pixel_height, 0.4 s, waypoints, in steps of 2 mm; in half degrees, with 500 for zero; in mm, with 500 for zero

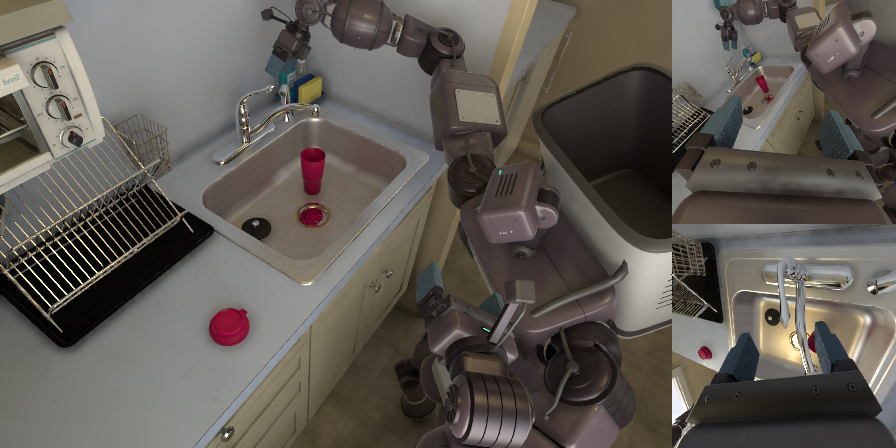R -119 601 1153, -46 87 -16, 30 32 90, 70. L 196 498 364, 6 17 98, 89 43 -13, 94. Camera 1764, 4 72 70, 100 -6 0

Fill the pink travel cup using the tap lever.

R278068581501501500492 L459292633
